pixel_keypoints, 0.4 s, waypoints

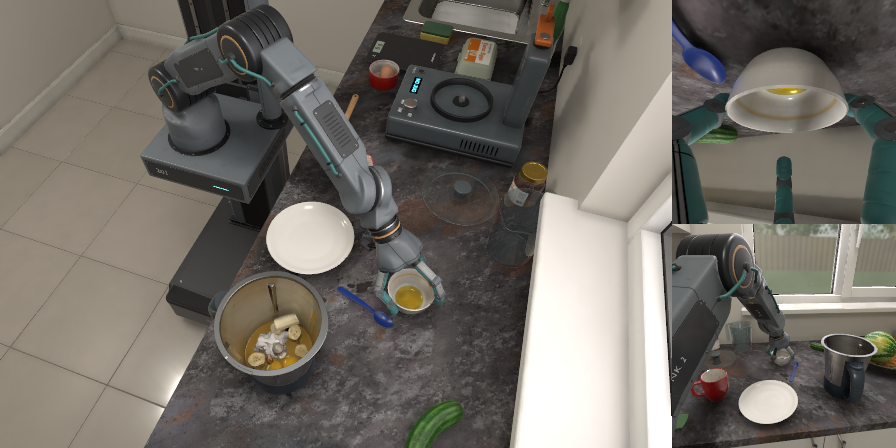R 167 139 951, 46 80 38, 87 -48 -4, 97, tips 0 -60 146, 52 33 147, -41 24 146. Camera 916, 0 -58 -81

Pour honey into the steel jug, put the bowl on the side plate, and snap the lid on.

R558532500553626501612579500t500493500i504500500m484509500
